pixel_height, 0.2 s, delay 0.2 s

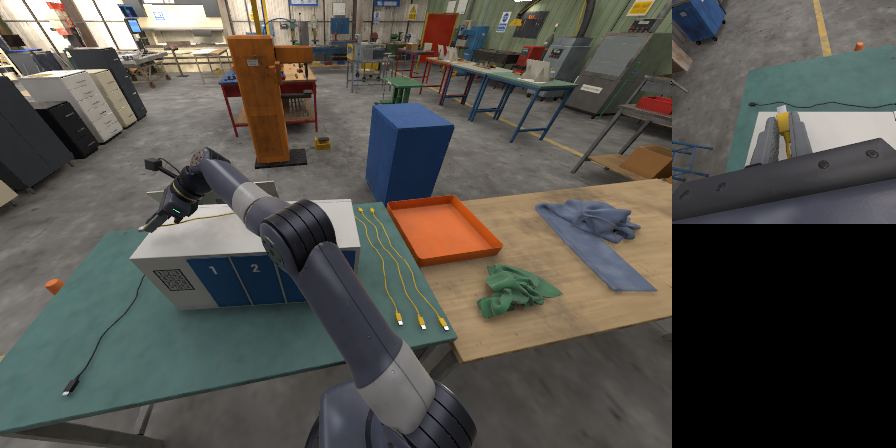R -469 385 423, -77 57 -31, -37 0 93, 15. Base. Head -4 42. Camera 707, 0 67 74, 100 0 0

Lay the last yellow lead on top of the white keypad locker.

R153235287501498498485 B500500500
